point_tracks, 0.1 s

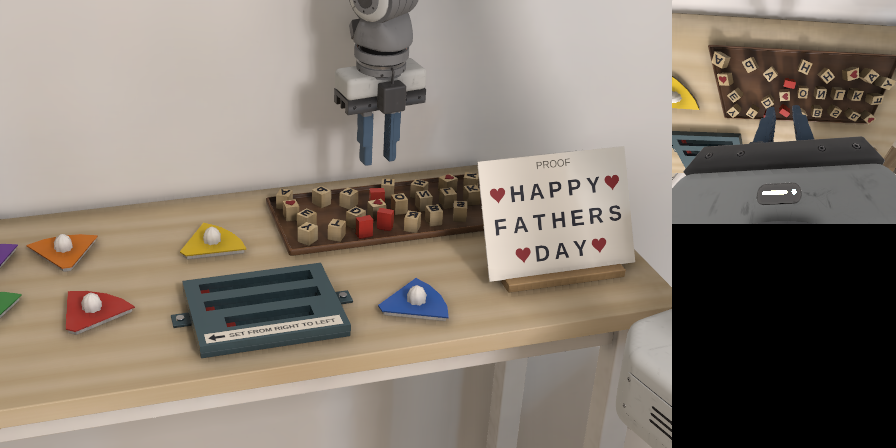R 56 -96 1449, -1 86 51, 92 -19 34, 24. Base. Camera 743, 1 -87 -50
0: (380.0, 68.0, 1.388)
1: (361.7, 154.3, 1.442)
2: (391.7, 148.9, 1.457)
base: (0.000, 0.000, 0.000)

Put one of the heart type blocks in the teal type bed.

0: (379.9, 70.0, 1.390)
1: (361.6, 156.1, 1.443)
2: (391.5, 150.8, 1.458)
